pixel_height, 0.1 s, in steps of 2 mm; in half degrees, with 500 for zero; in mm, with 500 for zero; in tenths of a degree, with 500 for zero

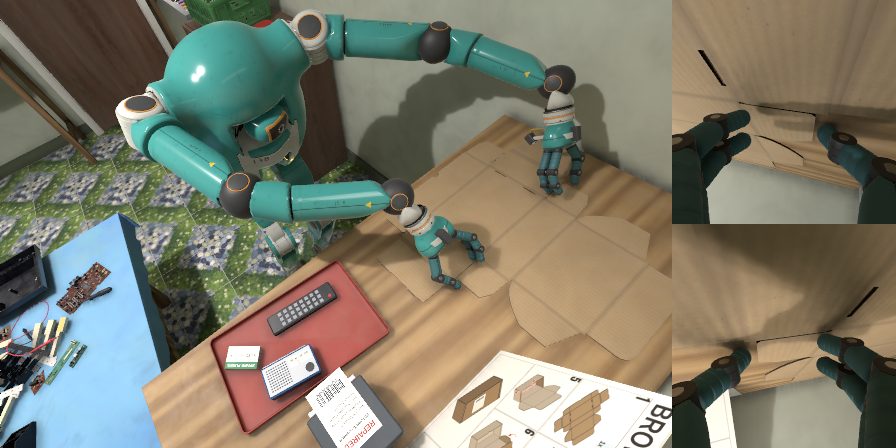R 177 680 328, 60 72 -36, 66 -18 73, 59, tips 0 -39 145, 12 38 147, -12 38 147. L 453 678 536, 14 78 -61, 86 21 47, 60, tips 0 39 145, 12 -38 146, -12 -38 147. Base. Camera 1523, -13 81 57, 99 16 0

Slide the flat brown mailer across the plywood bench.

R462264418500500500501t500500500i500500500m500500500 L556184418500500500501t500500500i500500500m500500500 B500500500
